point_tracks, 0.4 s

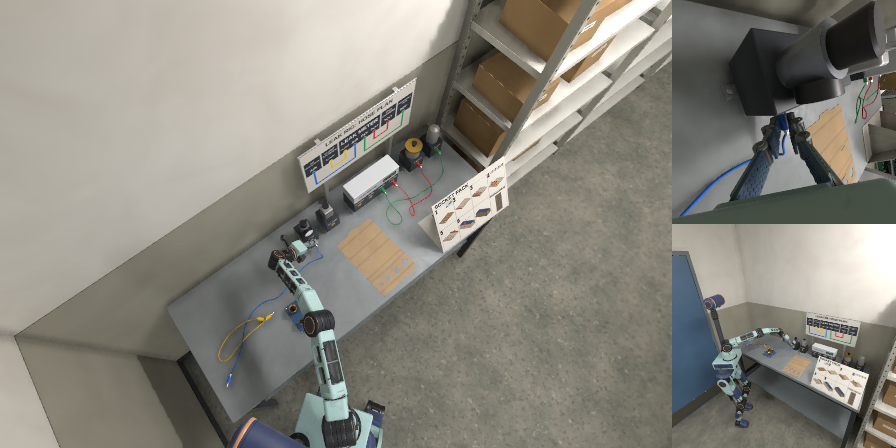R -109 96 1913, 49 -20 85, 55 -68 -48, 14. Base. Camera 2737, -6 -38 -92
0: (297.7, 249.6, 1.811)
1: (310.1, 245.6, 1.921)
2: (313.9, 240.8, 1.905)
base: (0.000, 0.000, 0.000)

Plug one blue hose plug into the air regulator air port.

0: (296.3, 247.6, 1.815)
1: (309.5, 242.5, 1.922)
2: (311.7, 239.8, 1.912)
